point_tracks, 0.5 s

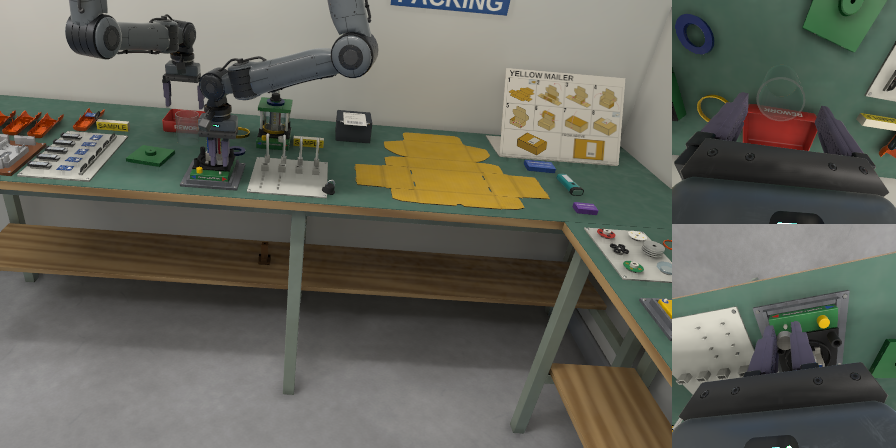R -314 -172 1452, -8 85 51, -100 -7 -5, 21. L -468 -375 1666, -9 86 51, -100 -8 -5, 90. Base. Camera 1501, 9 -85 -51
0: (217.2, 116.7, 1.390)
1: (226.3, 159.7, 1.453)
2: (211.0, 158.6, 1.451)
10: (181.8, 63.1, 1.605)
11: (166.0, 100.6, 1.664)
12: (201.8, 103.7, 1.669)
base: (0.000, 0.000, 0.000)

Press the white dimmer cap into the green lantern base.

0: (217.2, 121.4, 1.396)
1: (222.2, 163.8, 1.458)
2: (214.8, 163.2, 1.457)
10: (182.7, 62.9, 1.608)
11: (167.0, 100.3, 1.667)
12: (202.7, 103.3, 1.672)
